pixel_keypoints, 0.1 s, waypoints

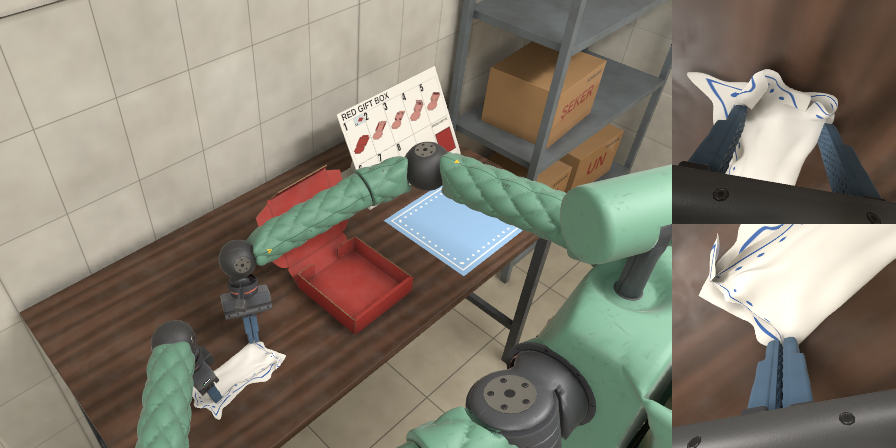R -199 272 1478, 12 93 36, -95 20 -22, 2. L -289 365 1377, 15 62 77, -69 -49 53, 64. Base. Camera 1214, 0 -74 -68

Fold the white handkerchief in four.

R407602501423665501411670500 L353705500360723500382758500 B500500500
